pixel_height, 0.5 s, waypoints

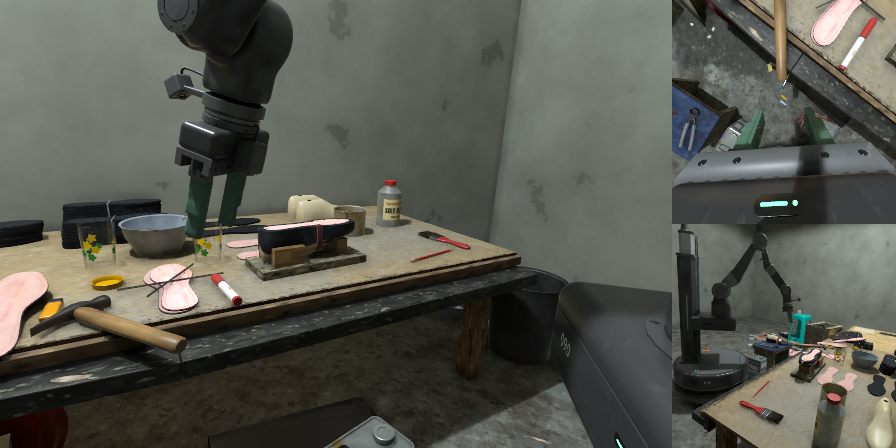R -151 119 472, -25 96 10, 35 -1 94, 53. Camera 319, 1 24 97, 100 -3 0

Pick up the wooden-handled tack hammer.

R146245151506505517500
